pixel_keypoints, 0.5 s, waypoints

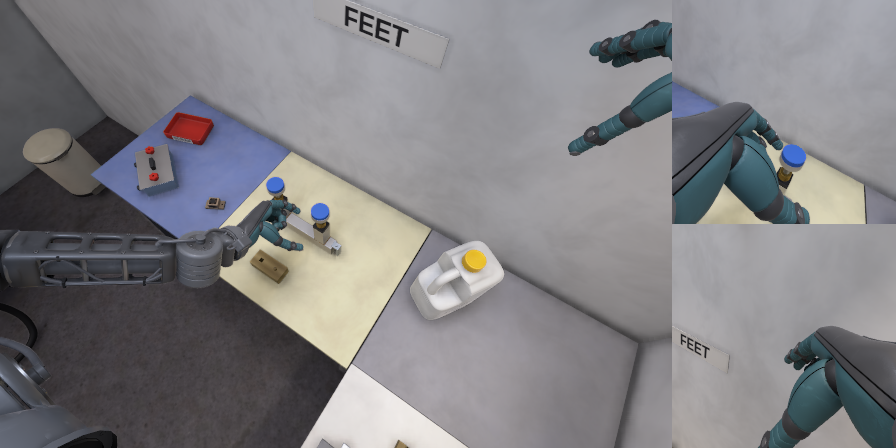R 287 -142 367, -29 0 96, 31 -95 9, 96, tips 15 -12 123, 21 106 124, 4 106 125, -13 107 122. L -86 8 713, 75 24 62, 12 87 -48, 50, tips 14 -2 125, 15 -91 125, 7 -43 74, -10 -40 66. Camera 1675, 0 -46 -89

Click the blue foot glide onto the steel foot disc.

R889224500 L405488487458534486456487491t500500500i500499500m500500500r500500500
